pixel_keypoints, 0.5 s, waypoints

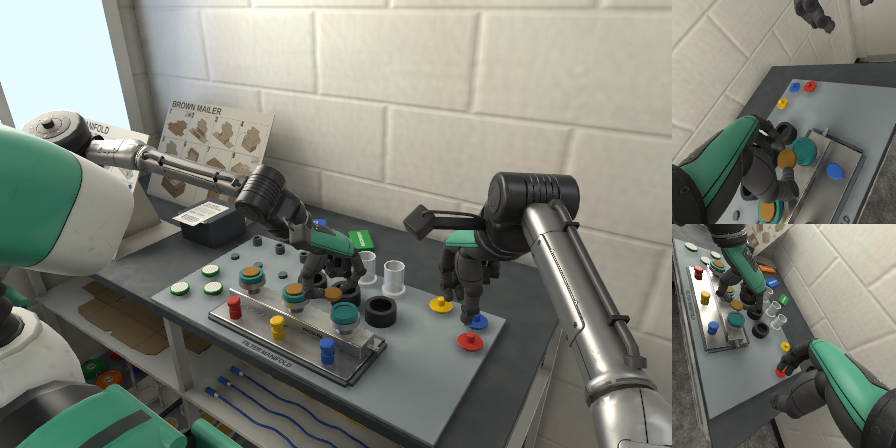R 164 104 622, 3 89 46, -9 -45 89, 34, tips 15 22 124, 24 71 126, 6 72 125, -10 40 66, -22 39 60. L -2 115 777, 2 89 45, -90 21 -38, 17, tips 17 -21 108, 18 -63 109, 7 -44 65, -10 -42 57, -22 -41 52. Base. Camera 564, -2 -89 -45

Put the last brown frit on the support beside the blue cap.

R632495501629634504616600497t500500500i500500500m500500500r500500500l500500500 L504522484500622489512616482t499498498i501506497m500500501r500500500l500500500 B500500500
